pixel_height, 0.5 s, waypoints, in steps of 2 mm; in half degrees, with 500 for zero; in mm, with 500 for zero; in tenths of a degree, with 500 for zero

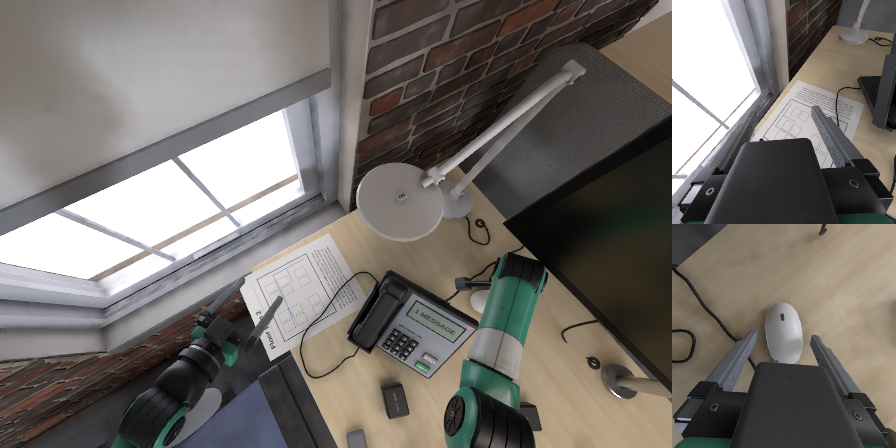R 388 675 65, 35 93 -8, -22 0 -98, 80. L -161 575 70, 36 54 76, 90 0 -43, 80. Base. Camera 1766, 0 93 36, 100 0 0

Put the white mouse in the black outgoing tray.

R494301535500500500500 B500500500
